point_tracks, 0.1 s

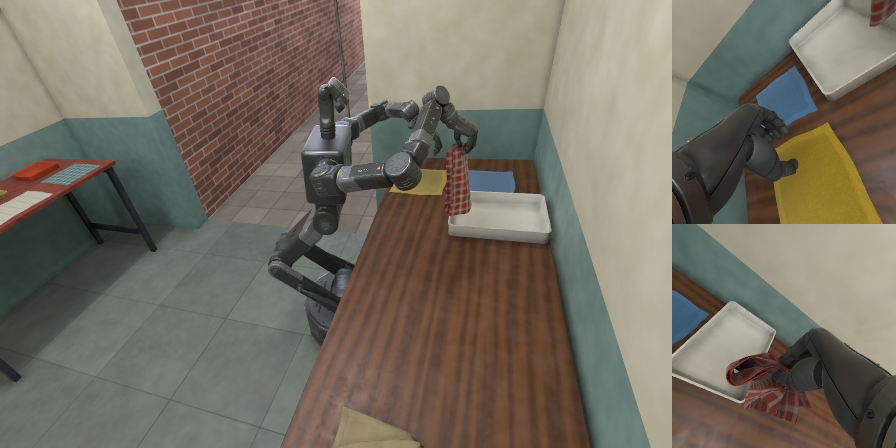R 472 -272 1335, 14 80 58, 93 10 -36, 0, tips 18 35 126, 22 51 126, 2 47 125, -12 44 120, -27 49 109. L 438 -339 1720, 6 78 62, -97 -10 22, 43, tips 15 -18 124, 21 -76 126, 4 -76 126, -13 -76 122, -28 -78 109. Base. Camera 986, -13 -80 -58
0: (465.8, 117.3, 1.265)
1: (460.6, 149.0, 1.338)
2: (466.3, 149.1, 1.331)
3: (0.018, 0.035, 0.126)
4: (0.022, 0.051, 0.126)
5: (0.002, 0.047, 0.125)
6: (-0.012, 0.044, 0.120)
7: (-0.027, 0.049, 0.109)
10: (430.2, 127.5, 1.645)
11: (420.7, 151.0, 1.726)
12: (434.4, 151.8, 1.713)
13: (0.015, -0.018, 0.124)
14: (0.021, -0.076, 0.126)
15: (0.004, -0.076, 0.126)
16: (-0.013, -0.076, 0.122)
17: (-0.028, -0.078, 0.109)
base: (0.000, 0.000, 0.000)

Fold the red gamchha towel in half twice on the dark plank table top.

0: (465.7, 117.3, 1.265)
1: (460.6, 148.9, 1.338)
2: (466.3, 149.1, 1.331)
3: (0.020, 0.076, 0.106)
4: (0.019, 0.029, 0.115)
5: (0.005, 0.037, 0.119)
6: (-0.011, 0.043, 0.119)
7: (-0.027, 0.050, 0.109)
10: (430.1, 127.5, 1.644)
11: (420.7, 151.0, 1.726)
12: (434.4, 151.8, 1.712)
14: (0.021, -0.076, 0.125)
15: (0.004, -0.075, 0.126)
17: (-0.028, -0.077, 0.109)
base: (0.030, 0.022, 0.019)
